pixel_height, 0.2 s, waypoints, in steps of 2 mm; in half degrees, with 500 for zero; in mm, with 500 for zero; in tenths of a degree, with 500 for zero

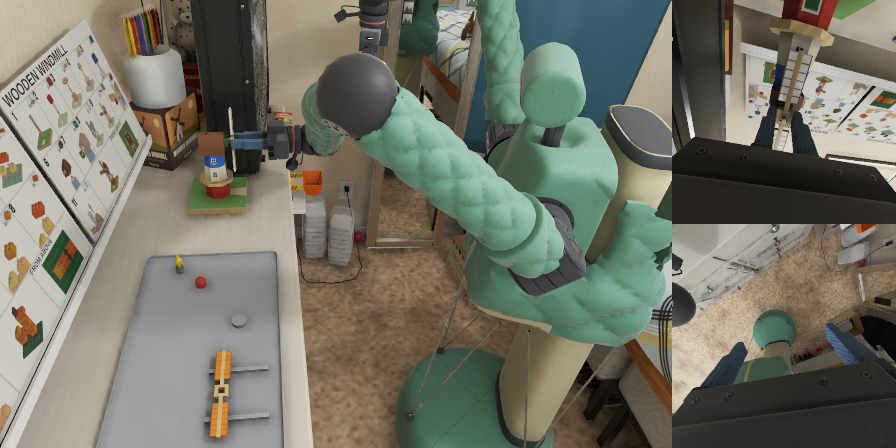R 106 476 1272, 0 100 0, 15 0 99, 110. L -210 570 1048, -99 -1 -13, 13 0 -99, 21. Base. Camera 1714, 3 61 79, 100 -5 0

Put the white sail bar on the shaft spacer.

R367072619500500500500 L233140572499501499491 B500500500
